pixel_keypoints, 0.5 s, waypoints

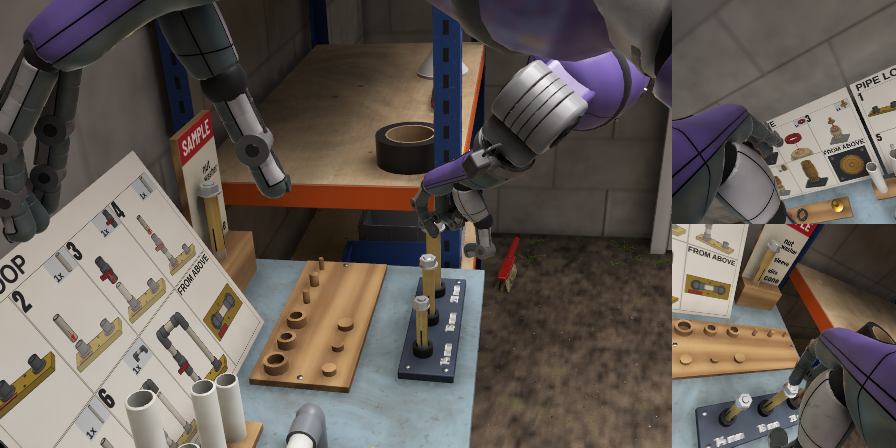R 137 29 886, 7 89 46, -58 -34 74, 30, tips 16 16 107, 16 78 108, 6 43 74, -10 40 66. L -91 -19 378, 7 89 45, 99 -10 3, 96, tips 15 12 123, 21 -106 124, 4 -106 125, -13 -107 122. Base. Camera 597, -7 -89 -45

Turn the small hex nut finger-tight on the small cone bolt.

R618388497632539500604519495t500500500i500500500m500500499r500500500 L269104500
